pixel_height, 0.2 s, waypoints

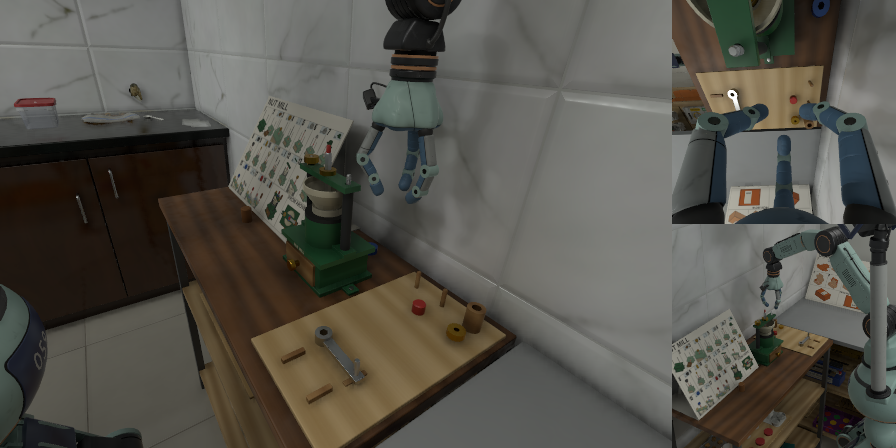R 101 180 483, 0 100 -1, 100 0 1, 42, tips 0 -29 146, 25 14 146, -25 15 146. Base. Camera 394, 2 45 89, 100 -4 0

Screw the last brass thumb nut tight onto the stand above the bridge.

R434249139500462500499t500500500i500500500m500500500 B500500500
